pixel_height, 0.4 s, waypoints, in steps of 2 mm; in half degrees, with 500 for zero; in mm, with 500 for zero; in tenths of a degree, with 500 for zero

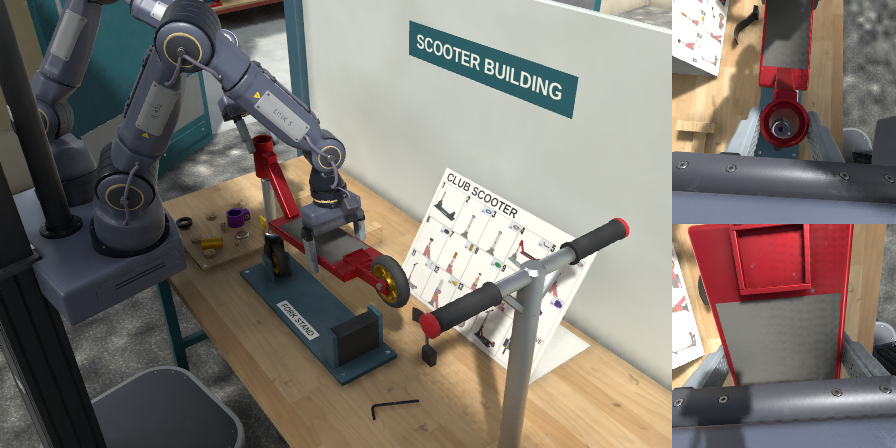R -35 768 1076, 7 99 -10, -84 0 -55, 100. L -192 631 1314, 32 81 -49, -84 0 -55, 45. Base. Camera 1723, -3 54 84, 100 5 0

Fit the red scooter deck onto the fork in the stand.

R338294428499500500490 L266183495500500500490 B500500500
